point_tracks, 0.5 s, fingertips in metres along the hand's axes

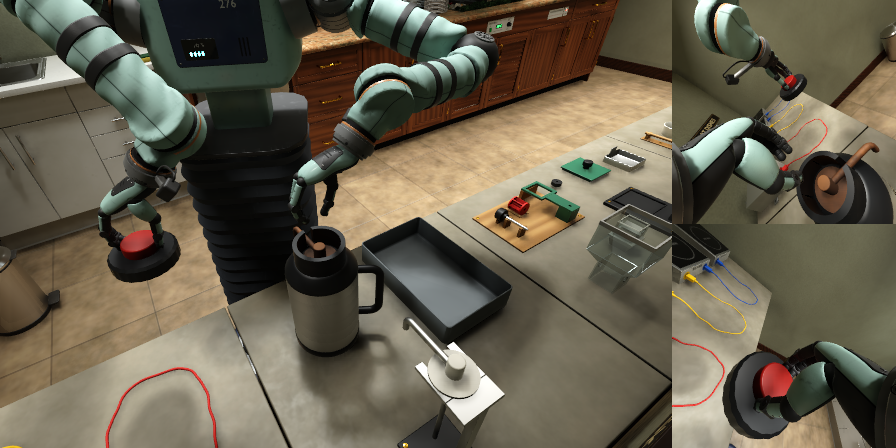R -303 26 570, 4 77 63, -99 11 -7, 44, tips 21 11 104, 17 69 105, 3 66 105. L -36 -19 590, -8 81 58, 86 -24 45, 25, tips 12 -21 104, 17 -58 105, 4 -58 105. Base. Camera 1453, -5 -78 -63
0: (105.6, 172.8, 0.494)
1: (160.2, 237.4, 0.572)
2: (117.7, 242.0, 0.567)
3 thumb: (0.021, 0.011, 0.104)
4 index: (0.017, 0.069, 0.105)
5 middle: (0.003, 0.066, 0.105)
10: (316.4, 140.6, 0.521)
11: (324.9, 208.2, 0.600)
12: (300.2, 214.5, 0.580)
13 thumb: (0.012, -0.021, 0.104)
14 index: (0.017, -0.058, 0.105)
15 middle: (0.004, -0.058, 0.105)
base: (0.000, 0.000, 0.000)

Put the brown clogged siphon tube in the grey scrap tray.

0: (105.3, 172.6, 0.494)
1: (155.2, 237.7, 0.571)
2: (122.4, 241.3, 0.568)
3 thumb: (0.020, 0.056, 0.087)
4 index: (0.017, 0.040, 0.097)
5 middle: (0.004, 0.051, 0.101)
10: (318.8, 156.1, 0.539)
11: (326.7, 219.7, 0.618)
12: (302.8, 226.4, 0.597)
13 thumb: (0.012, -0.020, 0.104)
14 index: (0.017, -0.059, 0.105)
